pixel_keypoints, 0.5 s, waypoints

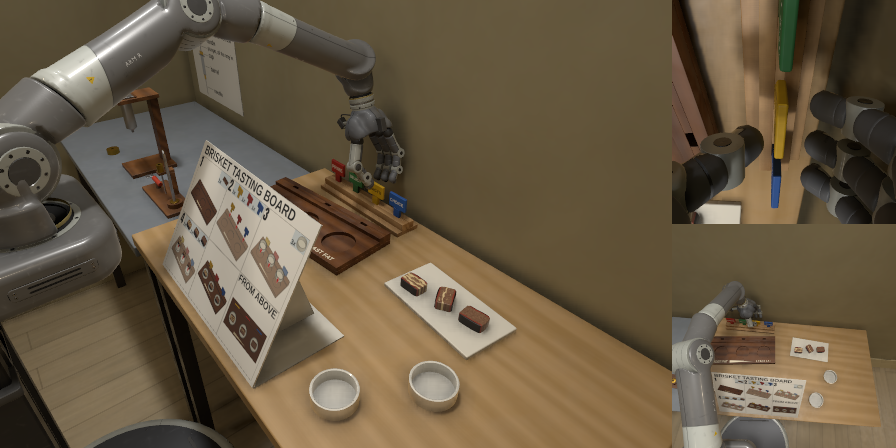R 102 -120 1183, 22 90 38, 78 -39 48, 29, tips 0 -27 176, 30 26 178, 0 25 178, -30 25 178. Base. Camera 651, -1 -84 -54

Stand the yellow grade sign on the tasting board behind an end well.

R530374513533446514545438510t500499499i500499500m500500500r500501500 B500500500
